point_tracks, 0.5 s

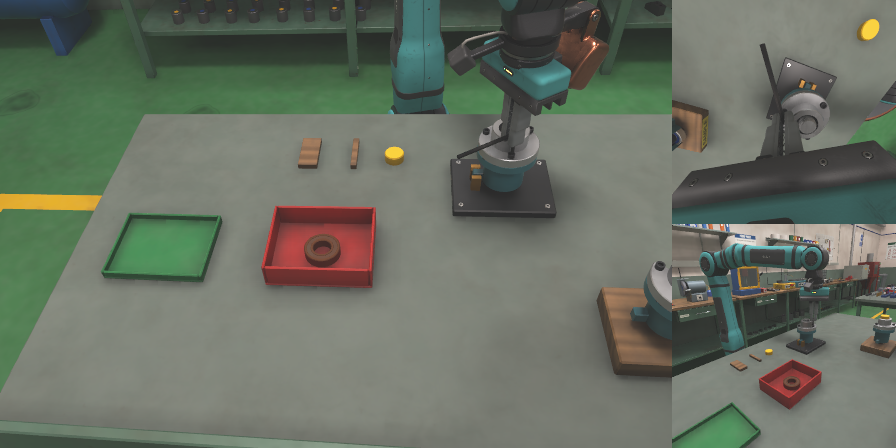R 239 -122 806, 8 68 73, -45 -63 64, 4. Camera 662, -7 -68 -73
0: (525.2, 54.0, 0.719)
1: (517.8, 137.7, 0.799)
2: (506.4, 128.1, 0.814)

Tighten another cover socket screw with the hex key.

0: (526.5, 59.4, 0.721)
1: (520.1, 139.2, 0.805)
2: (505.5, 134.9, 0.813)
